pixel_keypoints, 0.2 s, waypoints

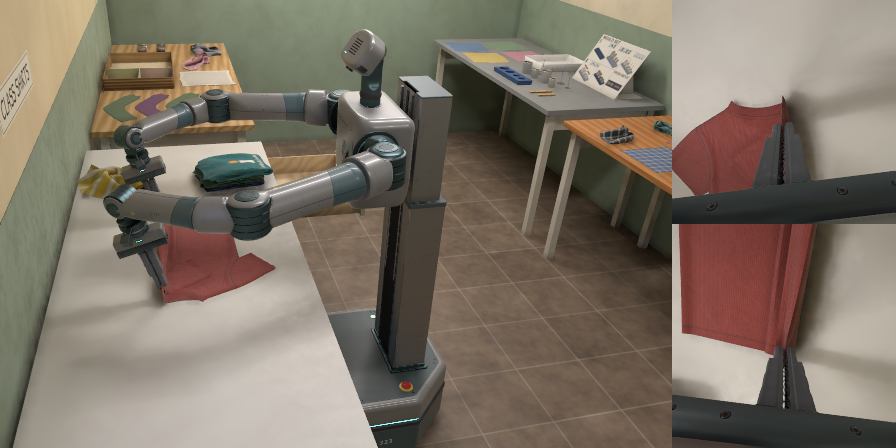R -577 -55 2055, 22 82 53, -94 32 -9, 3. L -471 155 1685, 22 82 53, -95 31 -9, 3. Base. Camera 1805, 4 -87 -49

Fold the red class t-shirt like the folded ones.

R307436504324481504320483504 L304543504319595504325593504 B500500500
